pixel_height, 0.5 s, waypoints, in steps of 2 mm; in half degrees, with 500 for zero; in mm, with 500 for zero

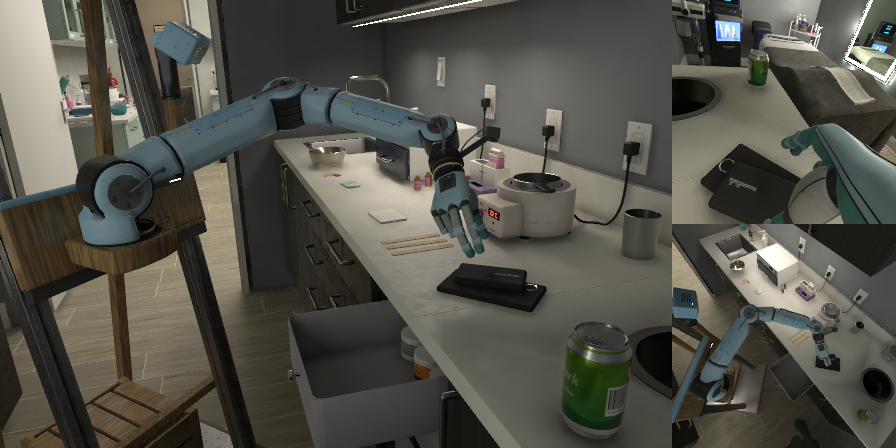R 247 347 904, 37 89 -25, -40 -9 -91, 95, tips 15 -8 124, 24 102 125, 6 102 125, -10 40 66, -21 39 60. Camera 1306, -2 32 95, 100 5 0

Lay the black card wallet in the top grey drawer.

R487270450505501499499t500501500i500500500m500500500r500500501l500500500
